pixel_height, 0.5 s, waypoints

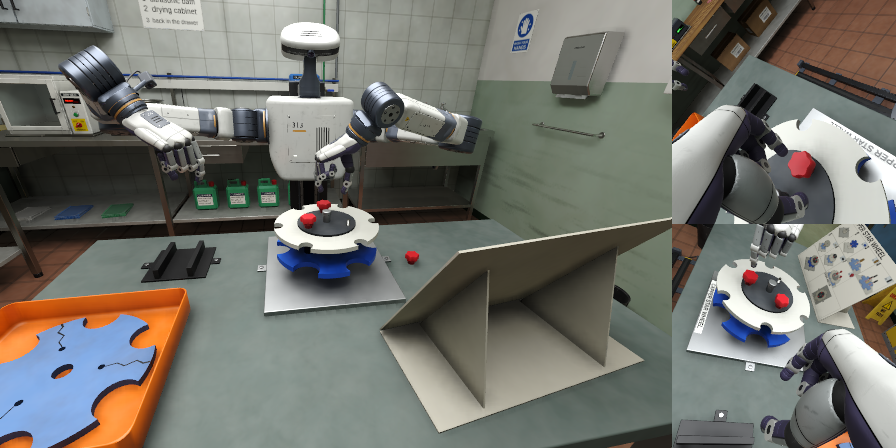R -315 193 620, 4 99 17, 98 -1 -18, 26, tips 15 19 124, 15 76 126, 6 43 74, -10 40 66, -22 39 60. L -3 241 701, 0 100 0, 98 0 -21, 26, tips 16 -18 124, 15 -76 126, 6 -43 72, -10 -41 62, -22 -40 55. Base. Camera 420, 1 44 90, 100 -3 0

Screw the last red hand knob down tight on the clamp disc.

R185174227500500500501t500500501i500500500m500500500r500500500l501500500 L398195172500438499499t500500500i500500500m500499503r500500504l500500504 B500500500
